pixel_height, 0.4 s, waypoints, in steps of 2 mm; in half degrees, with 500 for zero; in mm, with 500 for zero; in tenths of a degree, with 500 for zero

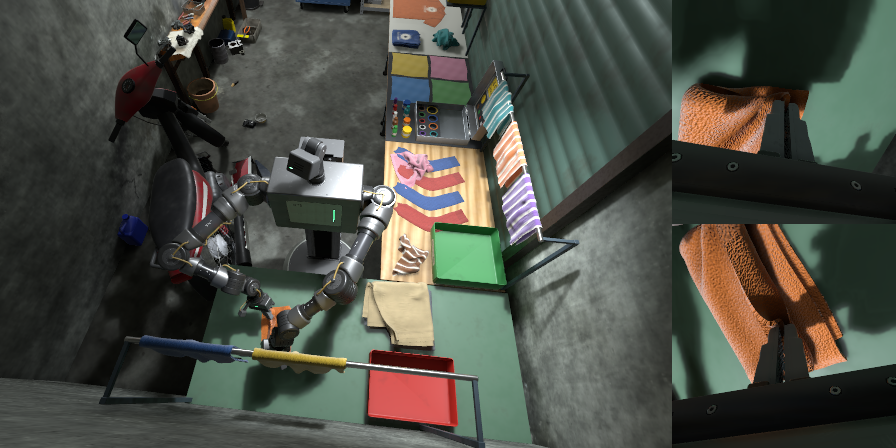R -266 1437 317, 31 87 -39, -87 42 25, 4. L -248 1436 159, -36 91 -21, -93 -37 -5, 3. Base. Camera 2278, 2 88 48, 100 -2 0

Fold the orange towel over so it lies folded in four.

R269316420500500499498 L269354421500500501497 B500500500
